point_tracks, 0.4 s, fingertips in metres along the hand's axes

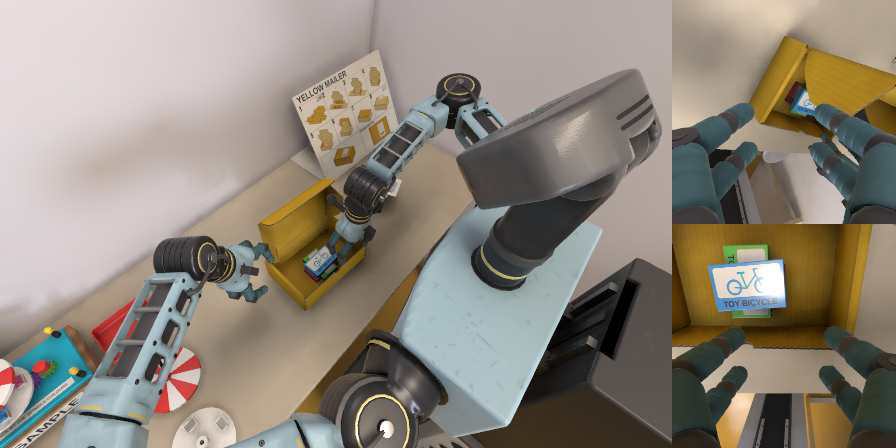R 32 58 824, -12 59 80, 69 -53 49, 60, tips 18 -38 131, 19 39 131, -19 39 131, -19 -40 131. L -163 102 683, 24 23 94, 17 -97 19, 46, tips 18 31 131, 19 -31 131, -19 -31 131, -19 31 131. Base. Camera 1595, 3 -60 -80
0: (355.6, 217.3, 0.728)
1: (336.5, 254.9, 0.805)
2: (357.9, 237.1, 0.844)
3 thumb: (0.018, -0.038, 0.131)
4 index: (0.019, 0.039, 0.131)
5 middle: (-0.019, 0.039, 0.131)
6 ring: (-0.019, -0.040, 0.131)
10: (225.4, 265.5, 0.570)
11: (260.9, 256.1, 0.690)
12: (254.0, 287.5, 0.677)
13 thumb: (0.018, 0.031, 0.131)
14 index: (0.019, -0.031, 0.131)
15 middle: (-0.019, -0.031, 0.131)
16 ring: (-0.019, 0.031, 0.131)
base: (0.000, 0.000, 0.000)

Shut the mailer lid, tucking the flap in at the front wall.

0: (376.9, 197.4, 0.762)
1: (359.8, 238.9, 0.826)
2: (375.1, 227.4, 0.863)
3 thumb: (0.018, -0.029, 0.130)
4 index: (0.019, 0.027, 0.130)
5 middle: (-0.019, 0.026, 0.130)
6 ring: (-0.019, -0.028, 0.130)
10: (226.5, 227.8, 0.550)
11: (254.0, 229.5, 0.674)
12: (255.3, 260.8, 0.652)
13 thumb: (0.018, 0.032, 0.131)
